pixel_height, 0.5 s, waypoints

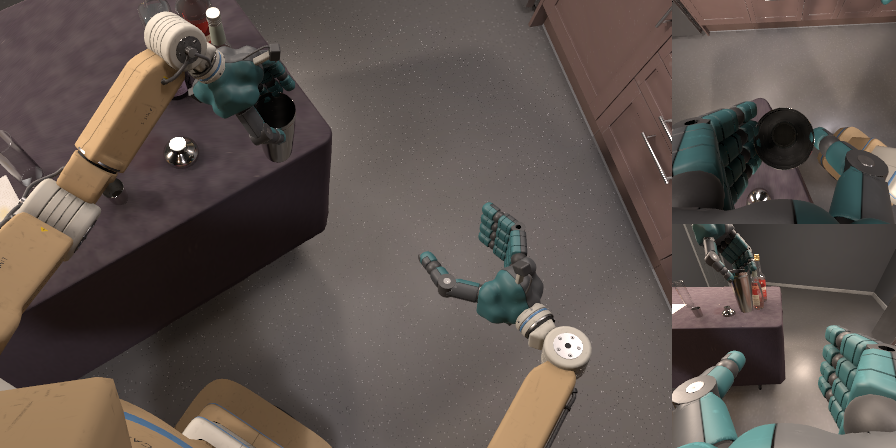R 286 1006 355, -49 32 81, 86 0 52, 114, tips 0 -72 180, 43 68 184, 14 68 184, -14 68 184, -43 68 184. L -78 959 604, 50 86 9, 19 -1 -98, 74, tips 0 52 180, 43 -48 183, 14 -48 183, -14 -48 183, -43 -48 183. Camera 1225, 5 93 36, 100 -5 0

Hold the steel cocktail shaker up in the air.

R416210209506505503501t500499500i500500500m500500500r500500500l500500500 L322121267501513500485t500481497i500508499m500509499r500508499l500508499
